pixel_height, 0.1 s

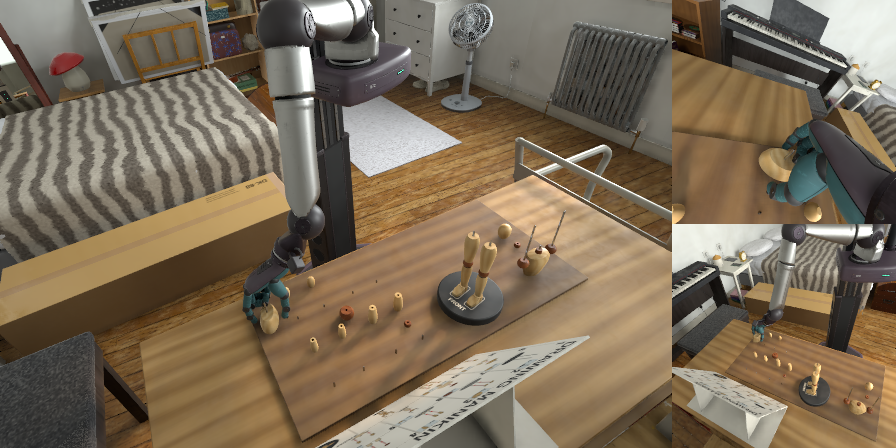R -207 689 522, 3 97 -24, -99 0 -13, 34, tips 15 13 125, 15 80 126, 6 43 74, -10 40 66, -22 39 60. Base. Camera 721, -5 64 76, 100 8 0

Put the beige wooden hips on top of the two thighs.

R268314033500500500493t500505500i500495500m500500500r500500499l500500500
